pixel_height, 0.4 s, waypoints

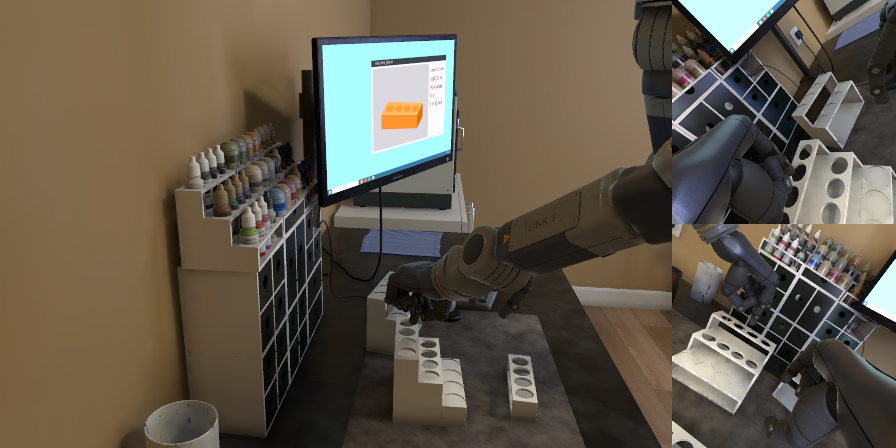R 260 409 882, -43 89 -14, -90 -43 4, 27, tips 15 18 124, 15 76 125, 6 44 74, -10 40 66, -22 39 59. L 120 394 794, -16 95 28, 45 32 -83, 0, tips 21 -44 81, 17 -52 126, 6 -44 74, -10 -40 66, -22 -39 60. Camera 537, 0 29 96, 100 1 0

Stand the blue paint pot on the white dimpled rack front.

R495261155501493495501t500499500i500500500m500500500r500500500l500500501 L421274217500445500500t500500500i500503499m500501500r500500500l500500500
